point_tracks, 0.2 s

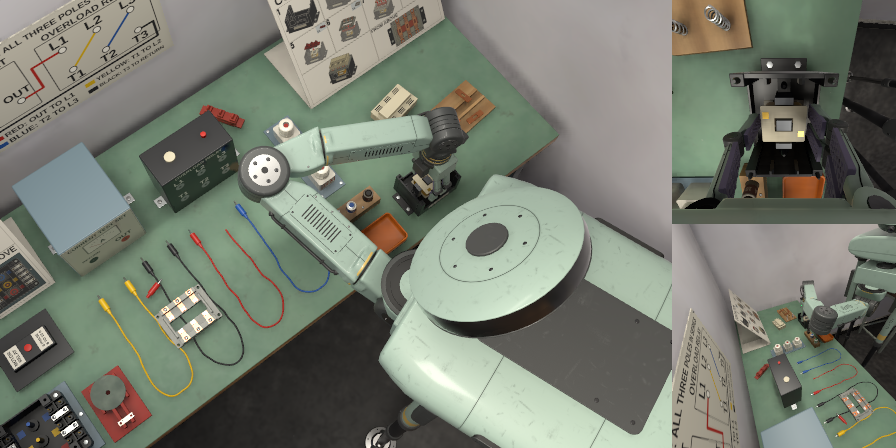R 205 -99 1715, -1 34 94, 61 75 -26, 60. Base. Camera 1623, 2 -34 -94
0: (433.6, 156.3, 1.603)
1: (415.1, 166.2, 1.726)
2: (437.9, 192.1, 1.705)
base: (0.000, 0.000, 0.000)

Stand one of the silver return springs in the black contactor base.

0: (437.0, 146.2, 1.567)
1: (417.8, 157.0, 1.690)
2: (441.1, 183.4, 1.669)
